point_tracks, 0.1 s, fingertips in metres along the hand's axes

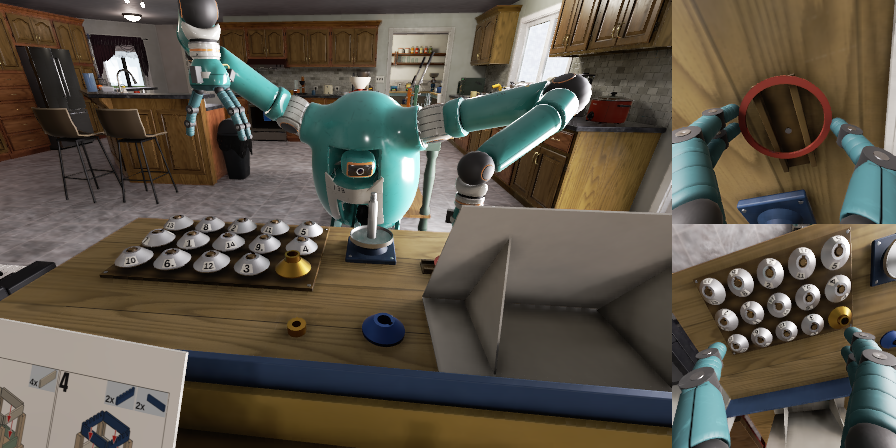R -272 -211 727, 0 91 42, 95 13 -28, 126, tips 0 -75 146, 12 74 147, -12 74 147. L 295 93 777, 0 90 43, -43 39 -81, 100, tips 0 61 145, 12 -56 146, -12 -57 146. Base. Camera 423, 0 -91 -42
0: (207.1, 72.1, 0.677)
1: (189.4, 128.7, 0.748)
2: (243.6, 132.0, 0.707)
3 thumb: (0.000, -0.075, 0.146)
4 index: (0.012, 0.074, 0.147)
5 middle: (-0.012, 0.074, 0.147)
10: (464.8, 216.5, 0.725)
11: (452.8, 274.2, 0.728)
12: (458.9, 250.0, 0.825)
13 thumb: (0.000, 0.061, 0.145)
14 index: (0.012, -0.056, 0.146)
15 middle: (-0.012, -0.057, 0.146)
base: (0.000, 0.000, 0.000)

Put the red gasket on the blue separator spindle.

10: (465.4, 213.7, 0.722)
11: (453.8, 269.7, 0.732)
12: (459.0, 249.1, 0.816)
13 thumb: (0.000, 0.053, 0.146)
14 index: (0.012, -0.051, 0.147)
15 middle: (-0.012, -0.051, 0.147)
